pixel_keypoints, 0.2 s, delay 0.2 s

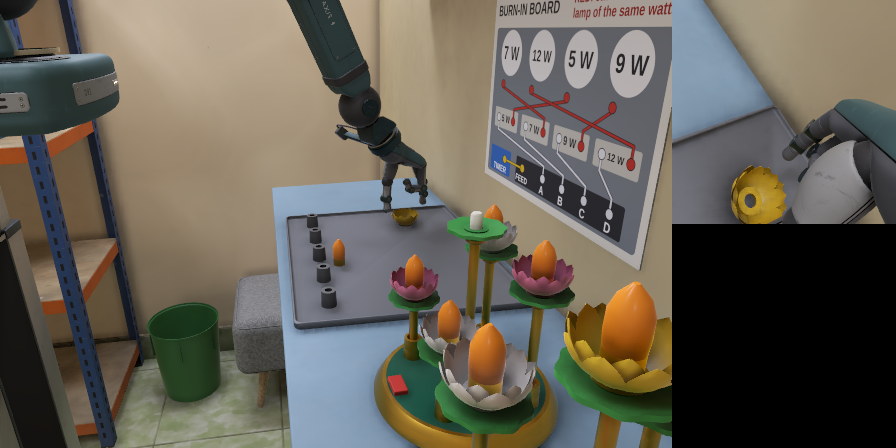R 142 -45 1048, 4 93 36, 88 -20 43, 49, tips 16 3 125, 15 90 126, 6 44 74. Base. Camera 1193, -3 -93 -36

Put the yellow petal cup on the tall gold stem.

R569392506555481508580473504t499505500i500493500m500500499
